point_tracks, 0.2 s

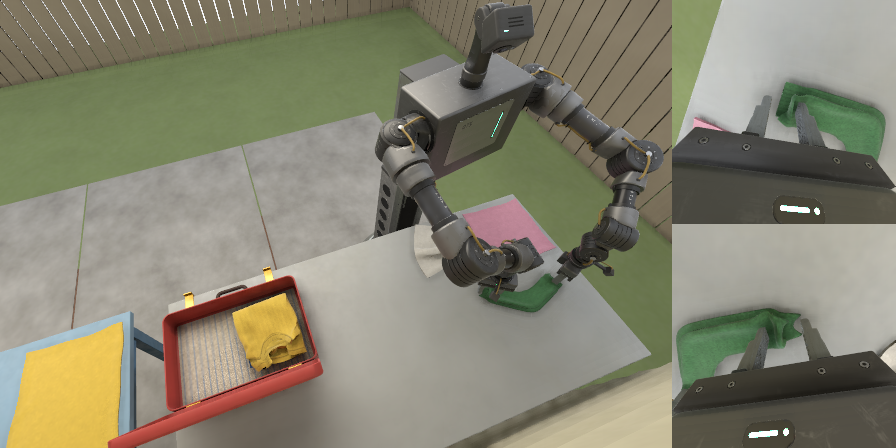R 540 239 1175, 7 58 81, -96 -18 21, 46. L 803 190 1193, 3 57 82, -73 57 -37, 35. Base. Camera 1146, -3 -57 -82
0: (498.6, 275.3, 1.078)
1: (497.4, 292.6, 1.169)
2: (477.7, 288.5, 1.182)
10: (577.3, 259.7, 1.095)
11: (554.6, 280.6, 1.183)
12: (562.0, 271.1, 1.203)
base: (0.000, 0.000, 0.000)

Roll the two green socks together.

0: (496.1, 274.3, 1.080)
1: (496.7, 292.0, 1.169)
2: (474.6, 287.6, 1.186)
10: (583.4, 251.4, 1.077)
11: (560.7, 274.4, 1.163)
12: (566.5, 262.6, 1.188)
